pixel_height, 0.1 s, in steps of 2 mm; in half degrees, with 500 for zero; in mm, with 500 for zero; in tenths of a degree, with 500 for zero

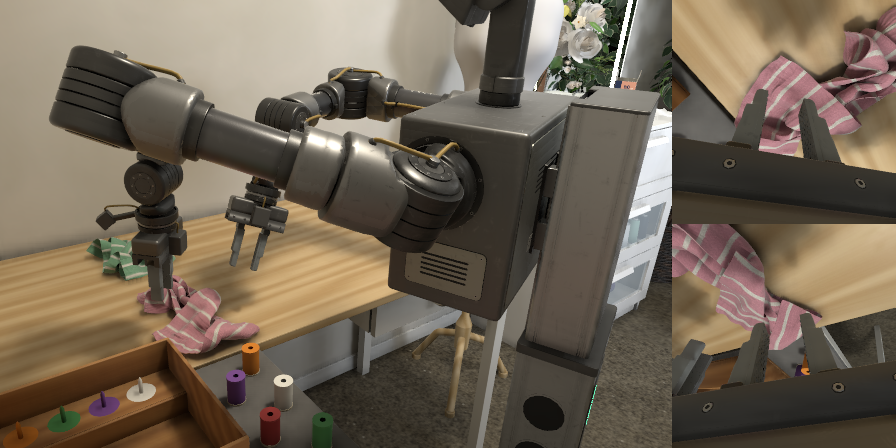R -161 499 984, -23 91 -35, 92 32 23, 31. L -292 504 883, -3 100 4, 11 -3 99, 31. Base. Camera 1392, 1 39 92, 100 -4 0

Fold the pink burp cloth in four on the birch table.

R239269441494519494500 L158293438499513500500 B500500500
